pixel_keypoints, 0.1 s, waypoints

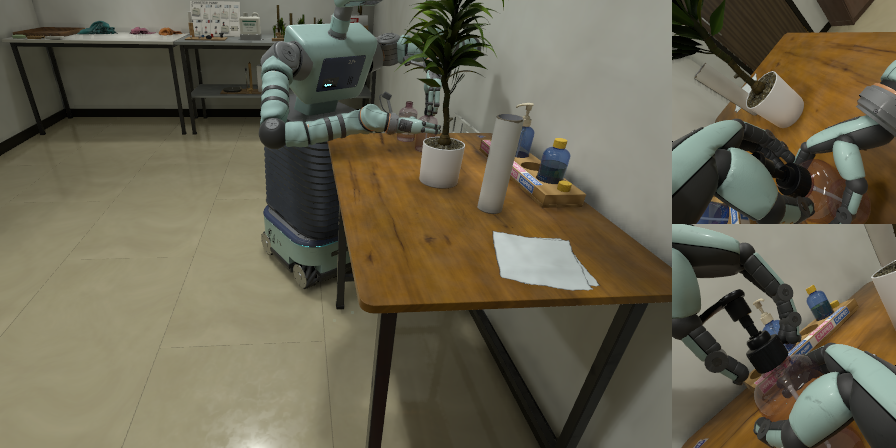R 297 -303 1307, 80 -8 59, 57 41 -72, 34, tips 15 17 102, 17 64 103, 5 63 105. L 282 -343 1269, -1 86 50, -5 -50 86, 36, tips 13 -15 105, 20 -64 106, 6 -63 105. Base. Camera 1180, 2 -87 -49

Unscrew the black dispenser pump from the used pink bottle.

R567353503590354498598359506t503542481i500471492m499483493 L598266500597326499588333500t500501500i500501500m500500500 B500500500
